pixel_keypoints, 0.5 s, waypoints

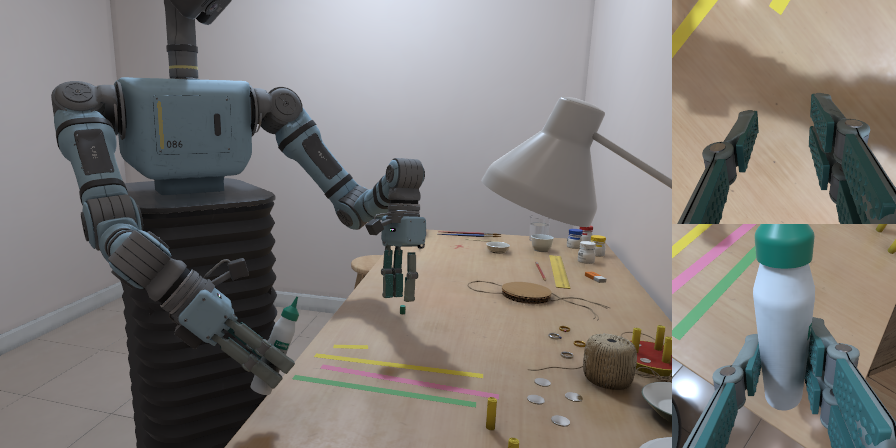R -89 197 715, 73 65 22, 23 7 -97, 29. L 130 132 1007, -3 100 3, -53 -4 85, 39. Camera 1183, 0 -98 -21

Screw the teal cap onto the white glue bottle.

R371628500435698497438713503 L567508564552586566579590598
